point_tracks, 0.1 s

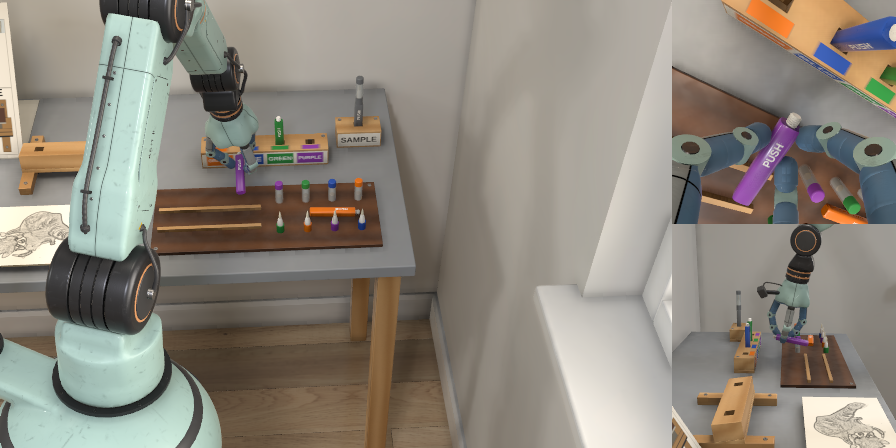R -177 -118 1739, 9 54 83, 99 -12 -3, 20, tips 0 -19 147, 15 10 146, -14 10 146. Base. Camera 2015, 1 -71 -70
0: (228.8, 119.2, 1.639)
1: (230.1, 161.2, 1.740)
2: (251.3, 158.7, 1.739)
3: (0.000, -0.019, 0.147)
4: (0.015, 0.010, 0.146)
5: (-0.014, 0.010, 0.146)
base: (0.000, 0.000, 0.000)

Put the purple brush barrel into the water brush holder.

0: (238.0, 122.5, 1.631)
1: (244.3, 151.9, 1.744)
2: (257.7, 150.1, 1.742)
3: (0.000, -0.014, 0.145)
4: (0.012, 0.007, 0.144)
5: (-0.011, 0.007, 0.144)
